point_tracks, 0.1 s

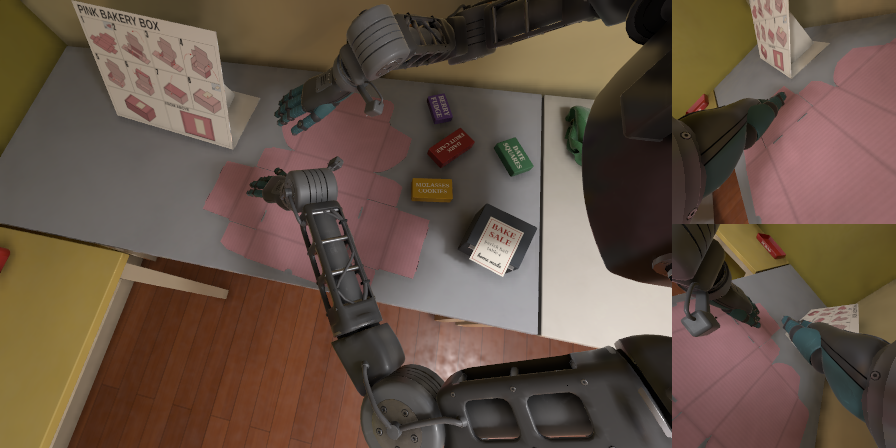R -16 -213 650, 14 19 97, -99 -4 15, 30, tips 56 104 74, 27 143 97, 4 153 102, -18 145 97. L -103 -50 738, 11 34 93, 86 44 -26, 28, tips 55 -104 75, 26 -140 101, 5 -153 102, -18 -145 97. Base. Camera 1545, -9 -31 -95
0: (315.9, 86.4, 0.534)
1: (339.0, 121.8, 0.646)
2: (315.8, 122.0, 0.654)
3: (0.056, 0.104, 0.074)
4: (0.027, 0.143, 0.097)
5: (0.004, 0.153, 0.102)
6: (-0.018, 0.145, 0.097)
10: (277.6, 178.3, 0.626)
11: (300.2, 206.5, 0.732)
12: (283.7, 198.0, 0.745)
13: (0.055, -0.104, 0.075)
14: (0.026, -0.140, 0.101)
15: (0.005, -0.153, 0.102)
16: (-0.018, -0.145, 0.097)
base: (0.000, 0.000, 0.000)

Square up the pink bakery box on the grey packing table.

0: (340.4, 119.6, 0.568)
1: (358.2, 146.2, 0.681)
2: (336.1, 147.4, 0.688)
3: (0.056, 0.104, 0.075)
4: (0.027, 0.144, 0.096)
6: (-0.017, 0.145, 0.098)
10: (277.6, 178.3, 0.626)
11: (300.3, 206.6, 0.732)
12: (283.6, 198.0, 0.745)
14: (0.026, -0.143, 0.098)
